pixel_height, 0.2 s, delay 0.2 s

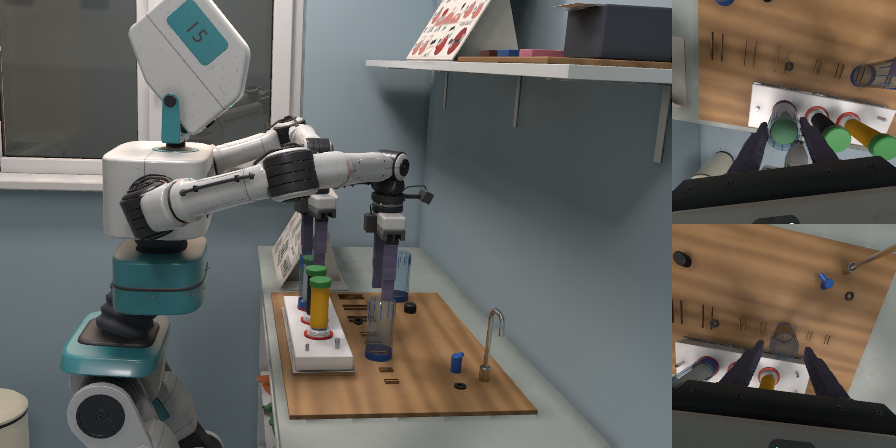R 118 457 1467, 0 100 0, 18 0 -98, 72. L -34 457 1642, 0 100 0, 44 0 -90, 57. Base. Camera 619, 1 22 98, 100 -5 0

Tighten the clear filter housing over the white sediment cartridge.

R381287163 L311262162500598500494 B500500500
